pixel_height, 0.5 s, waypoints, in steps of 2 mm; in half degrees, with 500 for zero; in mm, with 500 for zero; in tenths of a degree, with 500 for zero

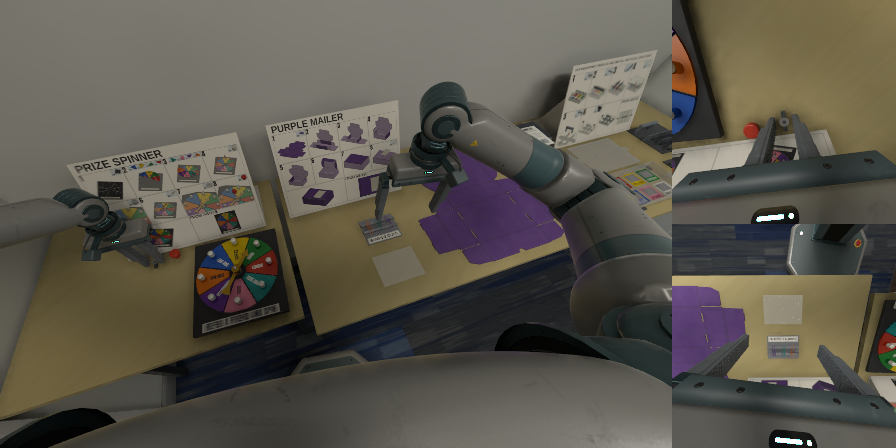R 172 498 371, 0 100 0, -99 0 -17, 128. L -548 696 331, 0 100 0, -95 0 -31, 30. Base. Camera 1517, 0 83 55, 100 0 0

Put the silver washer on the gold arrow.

R405209510 L151259413500500500470 B500500500
